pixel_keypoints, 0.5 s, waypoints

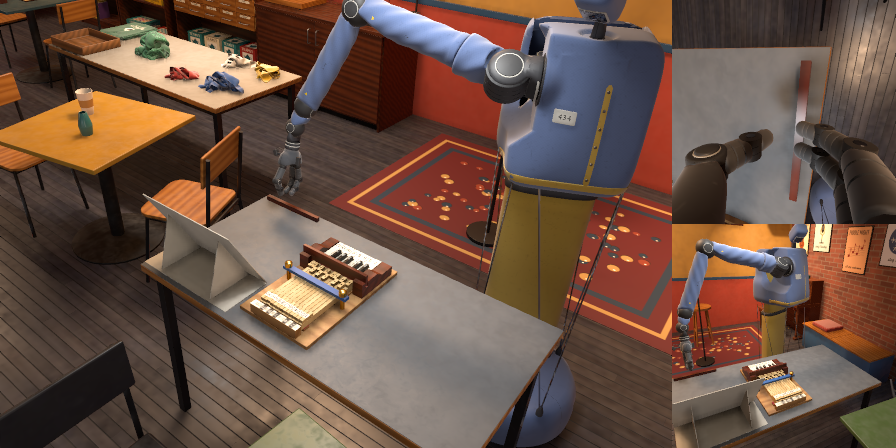R -206 -135 2398, -18 92 34, 59 -17 79, 27, tips 0 -26 176, 15 24 178, -15 24 178. Base. Camera 1293, 2 -84 -55

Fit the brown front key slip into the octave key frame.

R452404509444446508450445508t500500500i500500500m500500500 B500500500
